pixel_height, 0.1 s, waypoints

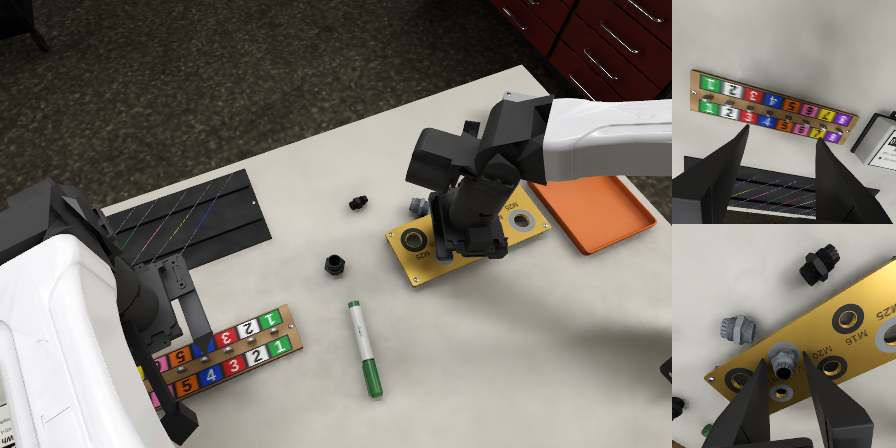R 167 575 314, 0 100 0, 100 0 3, 41. L -205 497 80, -5 100 -2, -88 -5 -47, 75. Camera 612, -2 88 47, 100 3 0

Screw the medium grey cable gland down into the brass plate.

R450218037500500500472 L171365115
